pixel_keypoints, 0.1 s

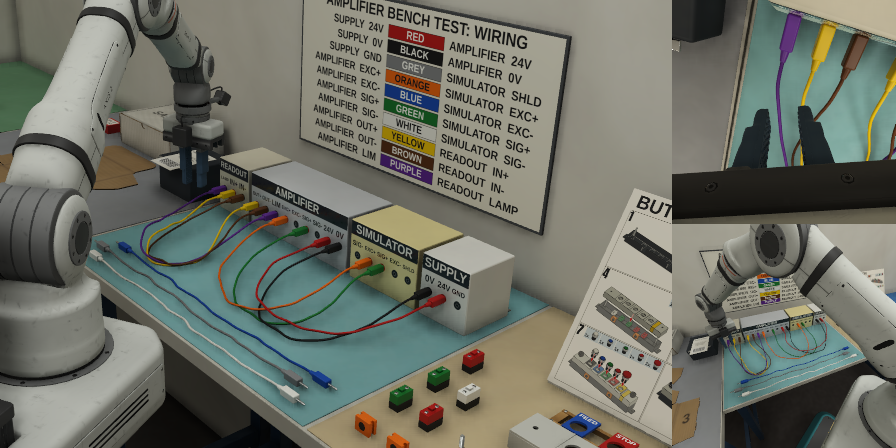R -275 -88 1717, -4 92 39, 88 22 -42, 24. Base. Camera 700, 4 -92 -40

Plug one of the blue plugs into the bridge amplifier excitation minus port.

R348346489340433487360438491
